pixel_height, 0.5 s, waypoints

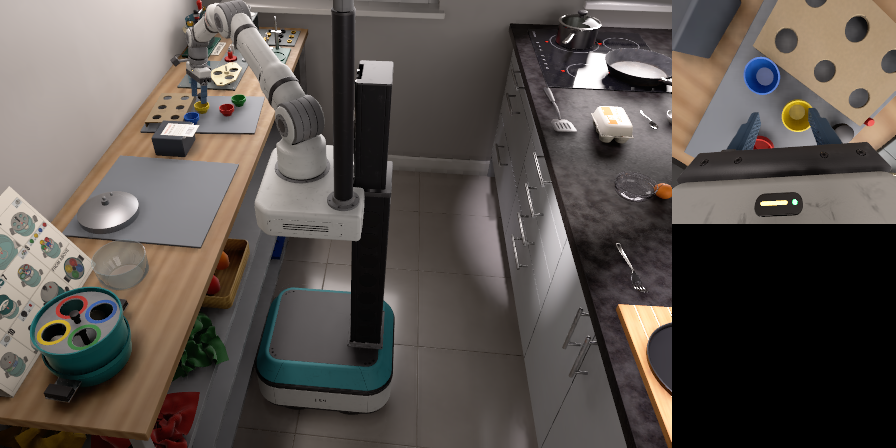R -528 1020 1911, -12 99 -11, -61 2 79, 66. Base. Camera 1106, -1 66 75, 100 1 0

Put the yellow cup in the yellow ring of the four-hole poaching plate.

R200096069500499500500 B500500500
